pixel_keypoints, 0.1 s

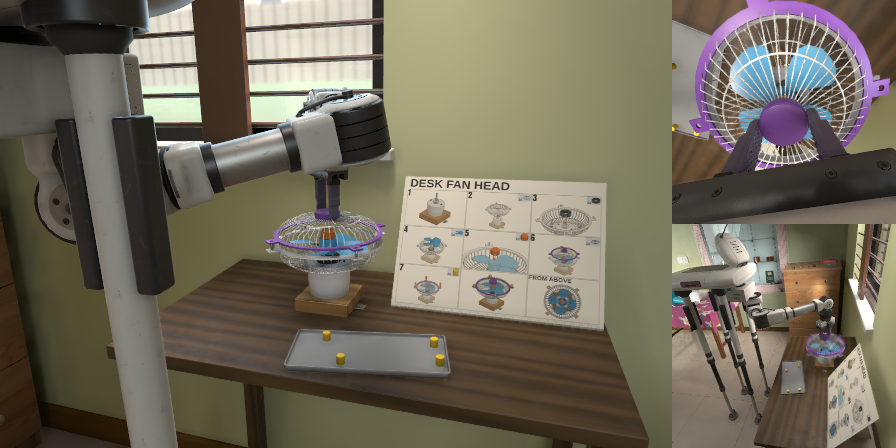R -19 -30 1106, 2 97 26, -44 -22 87, 52. Base. Camera 1234, -2 -97 -26

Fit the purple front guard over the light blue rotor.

R489400502497486505485477498 B500500500
